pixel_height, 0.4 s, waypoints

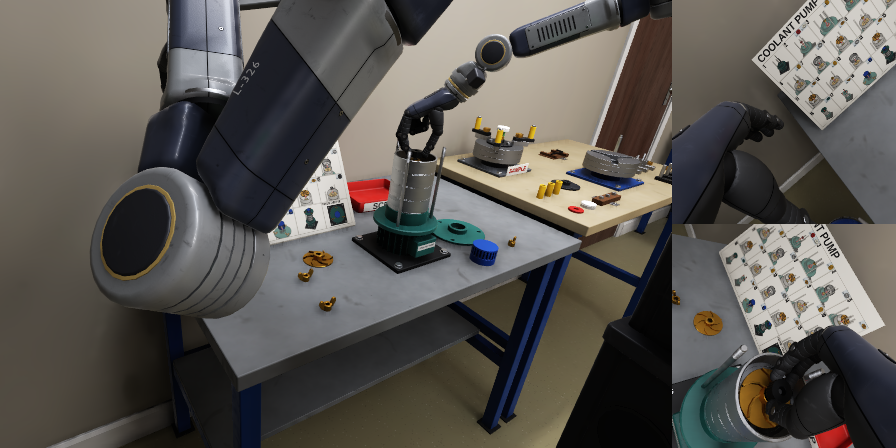R 197 247 905, 0 100 0, -96 0 26, 17, tips 15 31 124, 24 62 125, 6 64 125, -10 42 56, -22 41 51. L -164 155 590, 0 100 0, 41 0 -91, 96, tips 15 12 123, 21 -106 124, 4 -106 125, -13 -107 122, -28 -104 102. Base. Camera 491, 4 43 90, 100 -8 0

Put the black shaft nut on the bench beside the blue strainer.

R416148249499443501485t501523492i498488496m500488495r499500500l500500500 L208129336500500500500 B500500500
